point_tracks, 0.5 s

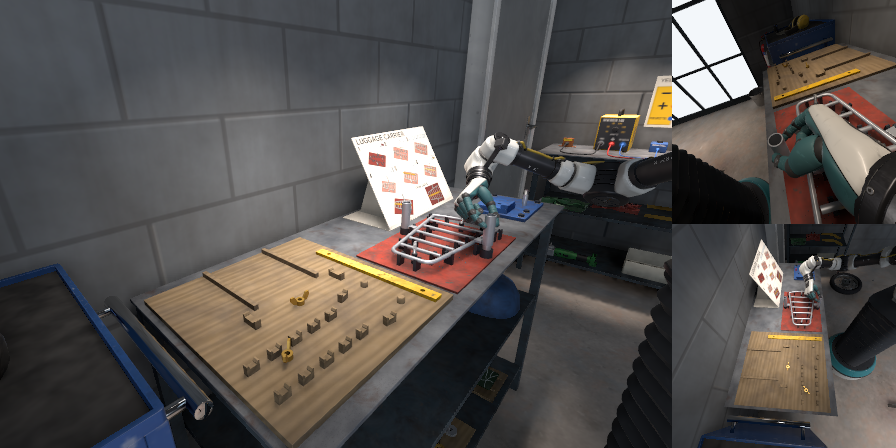R 364 -3 825, 27 83 -49, -94 13 -30, 11, tips 15 28 124, 15 63 125, 7 45 63, -10 43 56, -22 42 50. Base. Camera 393, -2 -93 -36
0: (464.1, 183.3, 0.884)
1: (492.2, 221.1, 0.830)
2: (481.8, 222.8, 0.821)
3: (0.015, 0.028, 0.124)
4: (0.015, 0.063, 0.125)
5: (0.007, 0.045, 0.063)
6: (-0.010, 0.043, 0.056)
7: (-0.022, 0.042, 0.050)
base: (0.000, 0.000, 0.000)

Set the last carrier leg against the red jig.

0: (463.8, 187.8, 0.888)
1: (489.9, 226.0, 0.832)
2: (483.2, 227.2, 0.826)
3: (0.016, 0.033, 0.123)
4: (0.016, 0.058, 0.124)
6: (-0.011, 0.043, 0.056)
